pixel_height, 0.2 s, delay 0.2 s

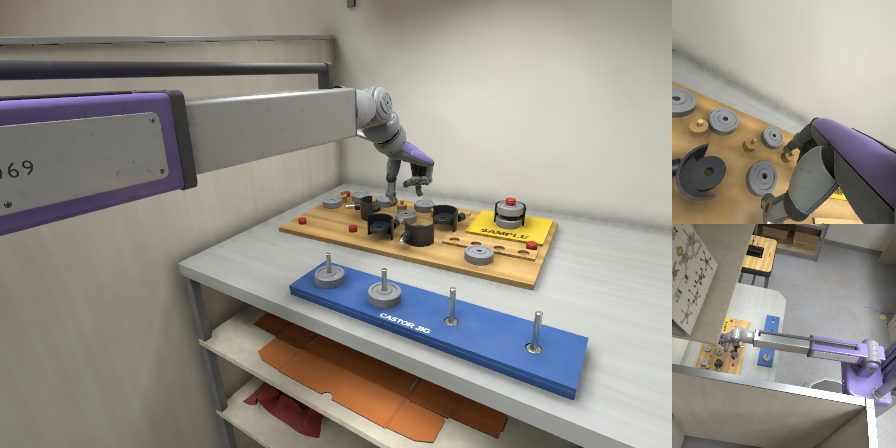R 138 291 837, 0 100 0, 82 0 57, 37, tips 15 9 122, 15 86 123, 6 36 86, -9 31 78, -19 32 70. Base. Camera 365, -3 39 92, 100 7 0

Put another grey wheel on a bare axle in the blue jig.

R406194073500501500501t500500500i500500501m500500499r500500499l501500500 B500500500
